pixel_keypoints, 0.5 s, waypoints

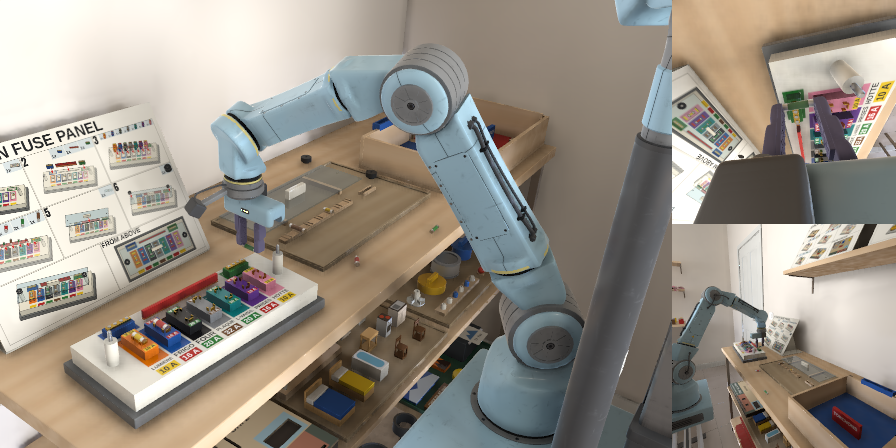R -159 24 1175, -5 88 47, 79 32 -52, 30. Base. Camera 677, 5 -88 -47

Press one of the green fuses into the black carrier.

R355462376354563377362570389 B500500500
